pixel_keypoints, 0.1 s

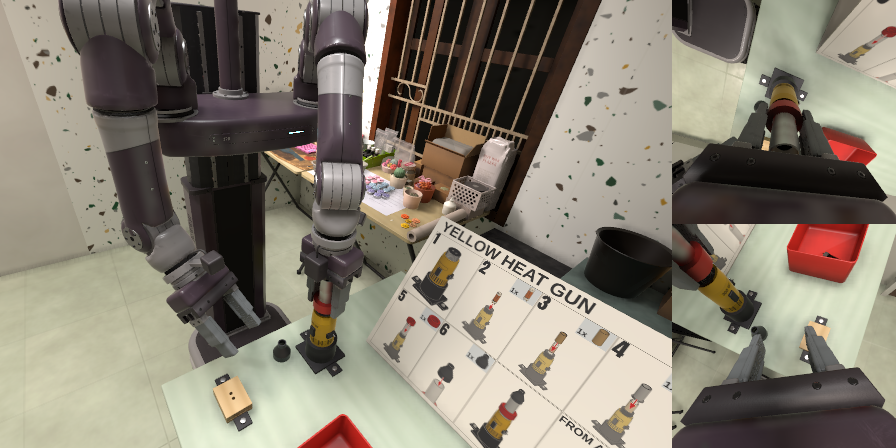R -162 186 559, 55 81 20, -36 45 -82, 57. L -17 136 588, -10 85 52, 75 41 -52, 45. Base. Camera 1363, 10 -85 -52

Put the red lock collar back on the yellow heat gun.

R359581500 L496533499495630493484597507 B500500500
